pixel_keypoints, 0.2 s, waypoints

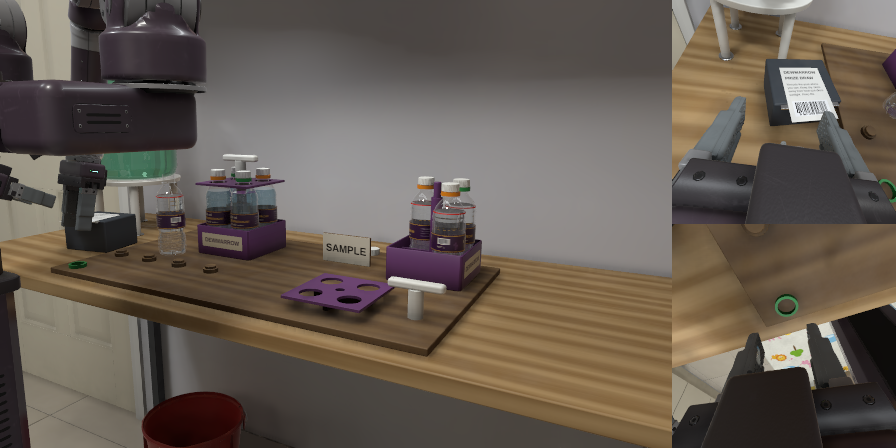R -523 -3 1084, -13 99 5, 78 13 -61, 48. L -667 -56 1203, 51 26 82, 83 11 -55, 80. Base. Camera 315, 0 -98 -20

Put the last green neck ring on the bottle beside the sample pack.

R249426500235510503249518499 L149435500
